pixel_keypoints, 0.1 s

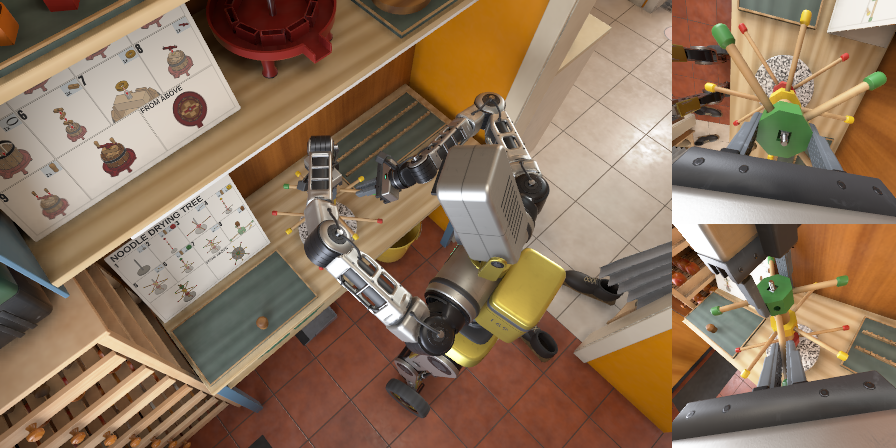R 73 -97 1376, -75 23 62, 10 -89 44, 8. L -33 -102 1387, 2 44 90, -64 -69 35, 60. Base. Camera 1471, -2 -44 -90

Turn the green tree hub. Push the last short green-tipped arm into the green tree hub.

R556431500521453502522445499 L486413500480435499495459502 B500500500
